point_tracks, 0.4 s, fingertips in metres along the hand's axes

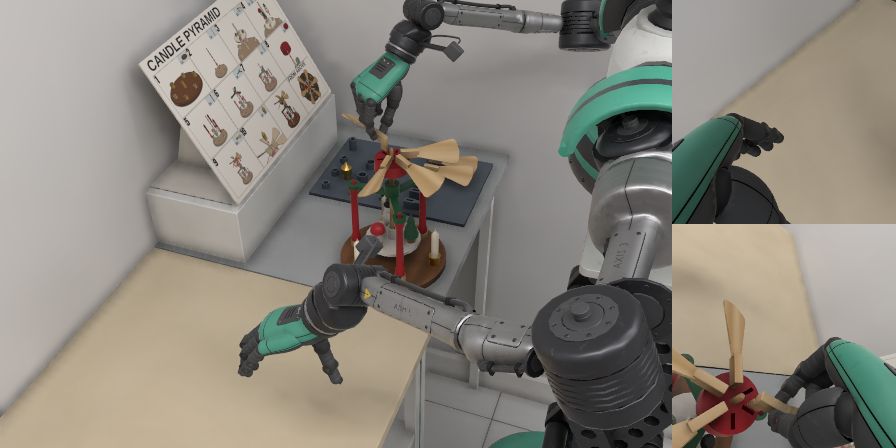R 78 -168 1471, 1 76 65, -80 40 -45, 0, tips 15 39 124, 16 59 125, 7 45 63, -10 43 56, -22 42 51. L -56 196 1121, 6 78 62, 93 17 -31, 96, tips 15 12 123, 21 -106 124, 4 -106 125, -13 -107 122, -28 -104 102. Base. Camera 1075, -6 -78 -62
0: (379.6, 71.7, 1.393)
1: (382.3, 128.1, 1.476)
2: (373.7, 132.0, 1.467)
3 thumb: (0.015, 0.039, 0.124)
4 index: (0.016, 0.059, 0.125)
5 middle: (0.007, 0.045, 0.063)
6 ring: (-0.010, 0.043, 0.056)
7 little: (-0.022, 0.042, 0.051)
10: (285.7, 303.0, 1.046)
11: (333.8, 375.3, 1.103)
12: (256.4, 356.0, 1.139)
13 thumb: (0.015, 0.012, 0.123)
14 index: (0.021, -0.106, 0.124)
15 middle: (0.004, -0.106, 0.125)
16 ring: (-0.013, -0.107, 0.122)
17 little: (-0.028, -0.104, 0.102)
base: (0.000, 0.000, 0.000)

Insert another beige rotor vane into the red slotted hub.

0: (380.4, 73.0, 1.396)
1: (382.4, 129.7, 1.478)
2: (373.8, 133.4, 1.469)
3 thumb: (0.016, 0.052, 0.119)
4 index: (0.018, 0.046, 0.121)
5 middle: (0.006, 0.045, 0.063)
6 ring: (-0.010, 0.044, 0.055)
10: (286.1, 302.7, 1.046)
11: (334.1, 375.0, 1.103)
12: (256.7, 355.7, 1.139)
